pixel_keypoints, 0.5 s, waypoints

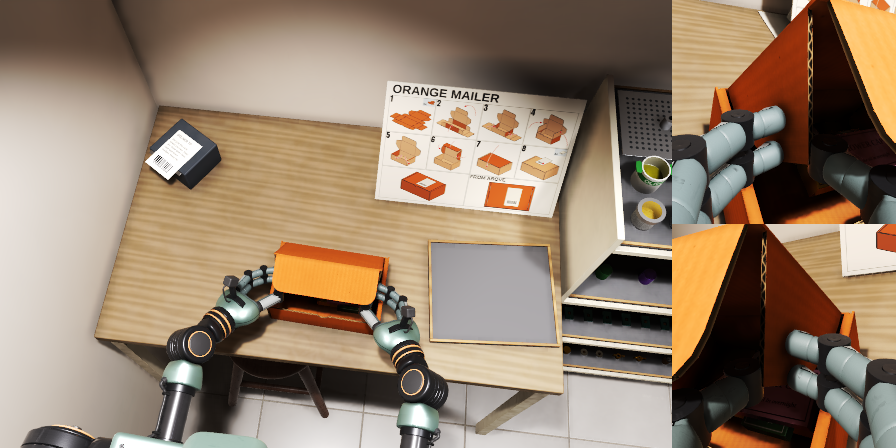R 82 142 1324, -31 -63 71, 94 -7 34, 2, tips 0 -10 146, 12 9 146, -12 9 147. L -125 110 1341, 59 -48 65, 80 35 -48, 2, tips 0 12 146, 12 -7 147, -12 -7 147. Base. Camera 1398, 0 -42 -91

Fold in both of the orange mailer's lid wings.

R561692530536618518543615515t500512494i500492497m500491497 L397648530440594518435588515t500488495i500509497m500509496 B500500500
